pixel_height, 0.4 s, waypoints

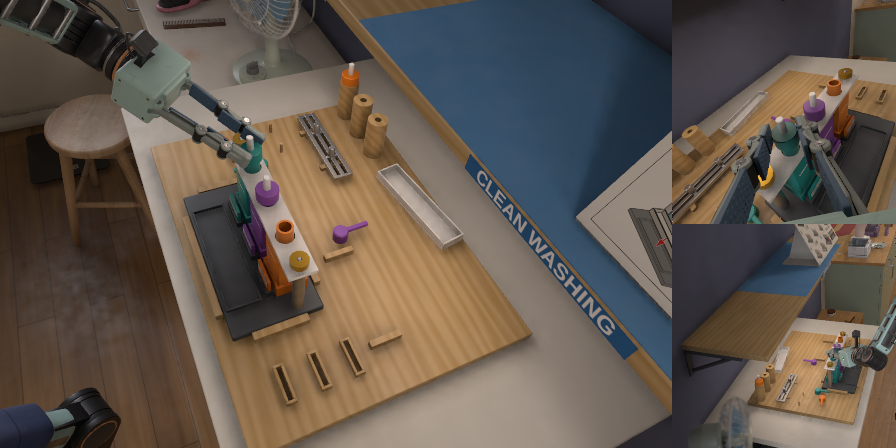R -96 497 540, 85 42 -32, -35 0 -94, 32. Base. Camera 671, 6 78 62, 100 -8 0

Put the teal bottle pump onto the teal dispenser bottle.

R243144172500500501491 B500500500
